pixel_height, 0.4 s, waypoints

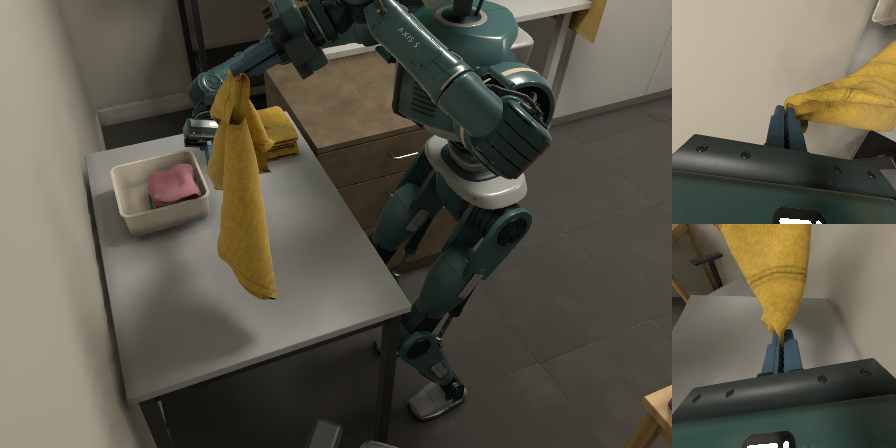R -254 790 1009, 19 47 -86, -88 -31 -36, 3. L -144 444 816, -86 45 -23, 42 89 17, 3. Base. Camera 988, 0 68 73, 100 0 0

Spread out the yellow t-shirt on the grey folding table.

R208144246505504517502 L240079539502503500497 B500500500
